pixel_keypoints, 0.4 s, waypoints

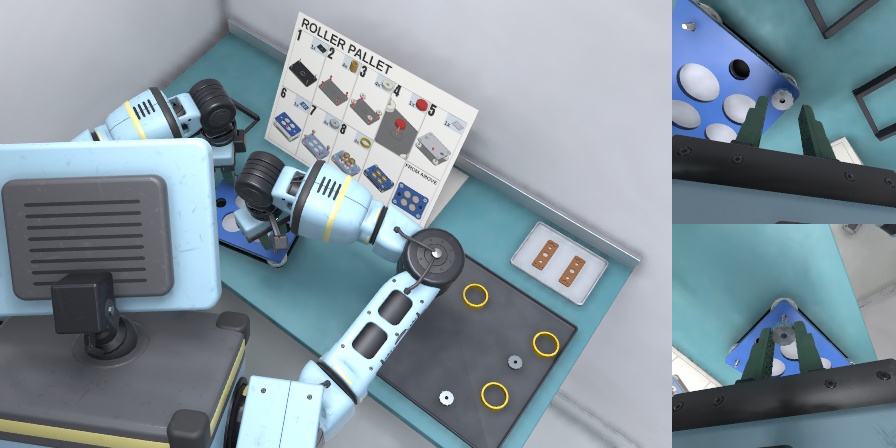R -120 28 1299, 2 49 87, -84 48 -26, 24. L -220 -113 1405, 2 49 87, -4 -87 49, 36. Base. Camera 1231, -2 -50 -87

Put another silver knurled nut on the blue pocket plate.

R431481519442524515433532520 L384374509392409508394442508 B500500500
